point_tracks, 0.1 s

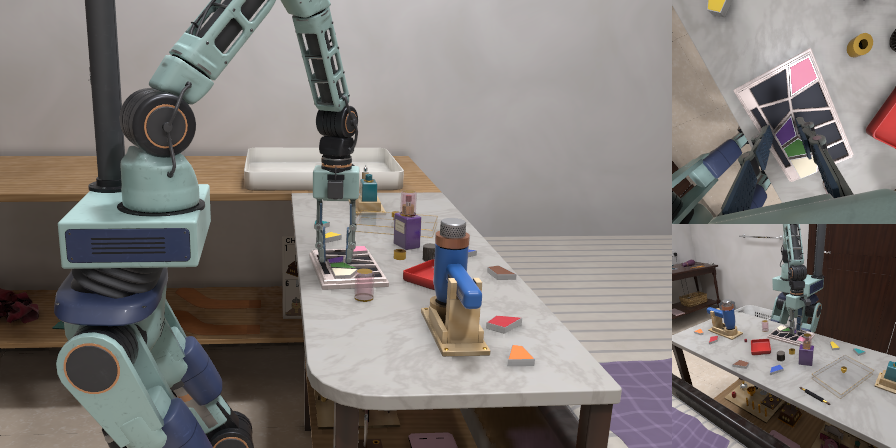R -1 59 1578, -1 96 27, 100 2 -4, 43. Base. Camera 537, 2 -96 -28
0: (335.3, 196.1, 1.546)
1: (320.1, 250.2, 1.579)
2: (349.3, 250.9, 1.577)
base: (0.000, 0.000, 0.000)

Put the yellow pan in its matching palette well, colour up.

0: (335.3, 194.7, 1.545)
1: (320.1, 248.8, 1.579)
2: (349.3, 249.6, 1.576)
